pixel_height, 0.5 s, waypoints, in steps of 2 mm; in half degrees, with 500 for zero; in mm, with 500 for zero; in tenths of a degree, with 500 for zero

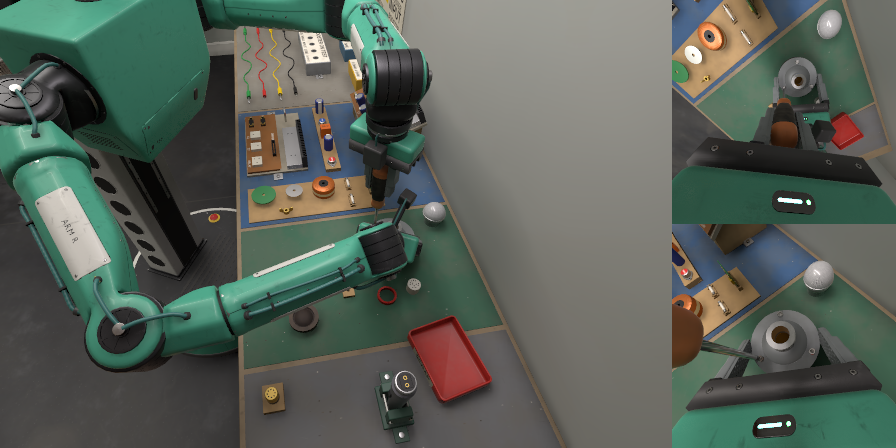R 121 644 476, 23 72 66, 94 1 -34, 98. L 81 485 473, 0 100 1, 83 0 -56, 29. Base. Camera 1497, 0 78 62, 100 0 0

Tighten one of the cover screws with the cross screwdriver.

R391235426500500500490 L379186503500500500471 B500500500
